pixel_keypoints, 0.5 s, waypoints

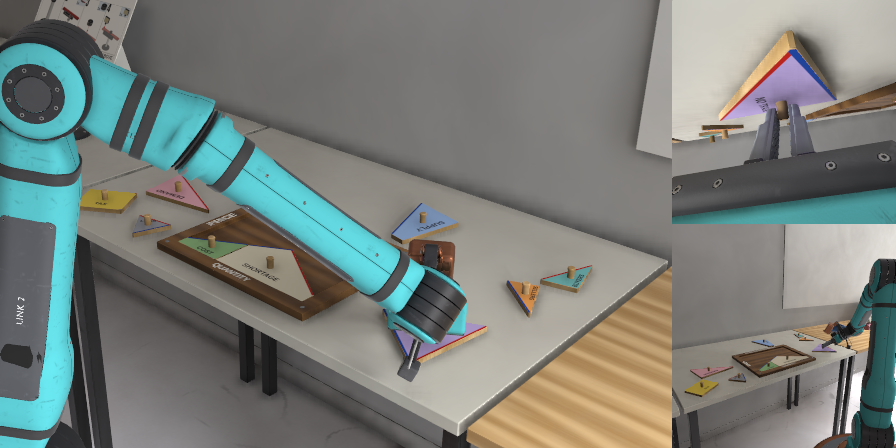R 141 153 1427, 10 21 97, -99 -7 12, 13. Base. Camera 776, 1 -90 -43

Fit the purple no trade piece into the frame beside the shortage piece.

R565567498586589495574586496
